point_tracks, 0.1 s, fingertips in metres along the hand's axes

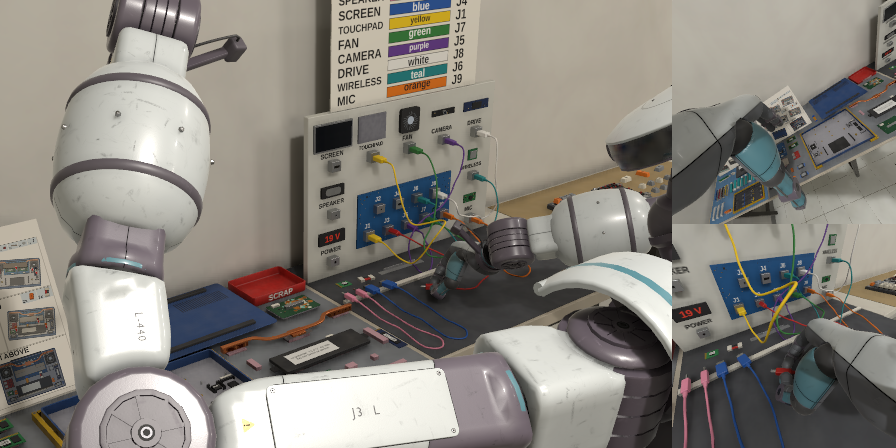R 202 138 1993, -57 72 40, 15 -39 91, 0, tips 24 45 133, 27 70 136, 9 56 78. L -247 -40 1167, -1 93 38, 63 30 -72, 119, tips 21 14 152, 30 -130 154, 6 -130 154. Base. Camera 887, 1 -93 -38
0: (468.2, 248.8, 1.945)
1: (431.7, 291.7, 1.984)
2: (432.3, 287.3, 2.002)
3 thumb: (0.024, 0.045, 0.133)
4 index: (0.027, 0.070, 0.136)
5 middle: (0.009, 0.056, 0.078)
10: (125.4, 93.6, 1.121)
11: (160.5, 206.5, 1.117)
12: (106.3, 174.8, 1.217)
13 thumb: (0.021, 0.014, 0.152)
14 index: (0.030, -0.130, 0.154)
15 middle: (0.006, -0.130, 0.154)
base: (0.000, 0.000, 0.000)

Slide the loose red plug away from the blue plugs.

0: (472.8, 255.3, 1.933)
1: (436.4, 297.3, 1.977)
2: (437.8, 293.0, 1.995)
3 thumb: (0.025, 0.054, 0.129)
4 index: (0.029, 0.062, 0.131)
10: (125.5, 93.4, 1.122)
11: (160.5, 206.3, 1.117)
12: (106.2, 174.6, 1.217)
